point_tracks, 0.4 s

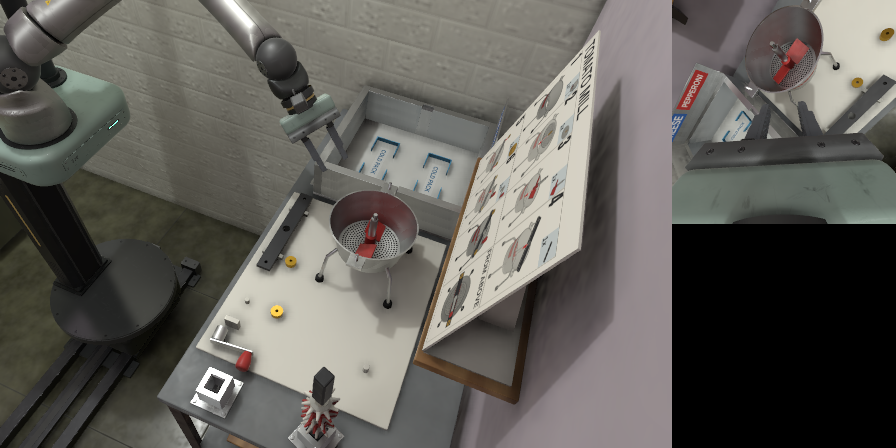R -8 -134 1005, 47 80 37, -86 51 0, 40. Base. Camera 918, 7 -63 -78
0: (302.6, 106.7, 0.960)
1: (343.7, 151.0, 1.005)
2: (318.9, 165.6, 1.005)
base: (0.000, 0.000, 0.000)

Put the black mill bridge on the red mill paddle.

0: (289.2, 129.4, 0.977)
1: (324.8, 175.1, 1.029)
2: (298.9, 184.2, 1.040)
